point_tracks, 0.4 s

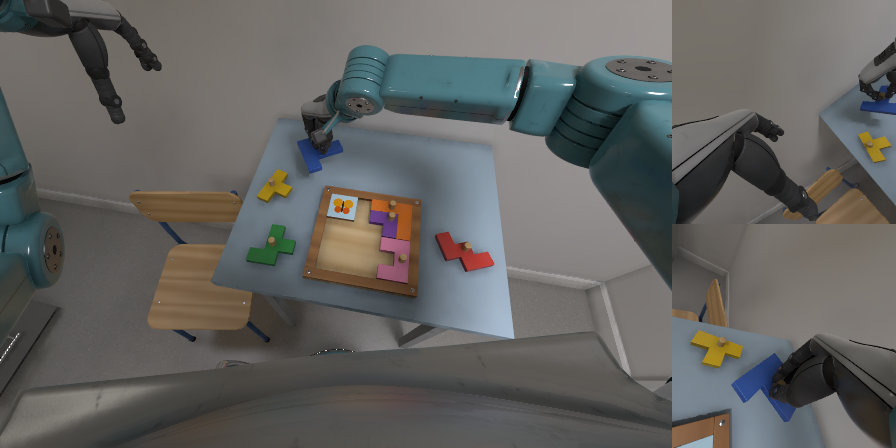R -33 -169 598, 0 48 88, -60 -70 39, 5, tips 15 35 125, 21 55 126, 4 56 126. L -290 -198 403, 0 48 87, -8 87 -48, 96, tips 15 12 123, 21 -106 124, 4 -106 125. Camera 539, 0 -49 -87
0: (315.9, 94.2, 0.493)
1: (322.9, 147.5, 0.593)
2: (316.0, 140.5, 0.603)
3: (0.015, 0.035, 0.125)
4: (0.021, 0.055, 0.126)
5: (0.004, 0.056, 0.126)
10: (62.7, -17.4, 0.298)
11: (115.4, 112.9, 0.375)
12: (149.8, 61.6, 0.431)
13: (0.015, 0.012, 0.123)
14: (0.021, -0.106, 0.124)
15: (0.004, -0.106, 0.125)

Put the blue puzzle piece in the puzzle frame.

0: (355.7, 136.6, 0.452)
1: (356.9, 183.0, 0.556)
2: (347.0, 181.4, 0.558)
3: (0.016, 0.044, 0.123)
4: (0.020, 0.048, 0.124)
5: (0.004, 0.054, 0.125)
10: (62.5, -17.6, 0.298)
11: (115.2, 112.9, 0.375)
12: (149.6, 61.5, 0.431)
